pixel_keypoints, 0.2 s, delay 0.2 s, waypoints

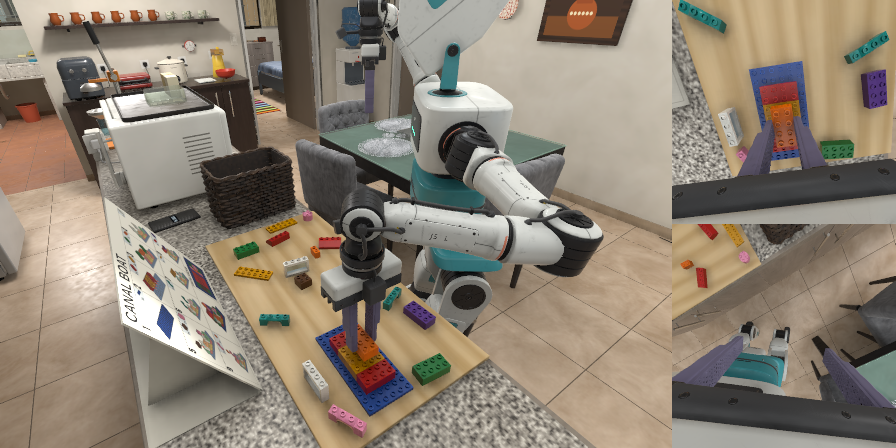R 103 -373 1114, 3 85 52, 8 -52 85, 128. L 46 208 660, 3 85 52, 86 -29 42, 30. Base. Camera 601, -3 -85 -52

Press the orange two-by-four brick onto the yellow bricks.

R533255500 L525598504528667494520675513 B500500500
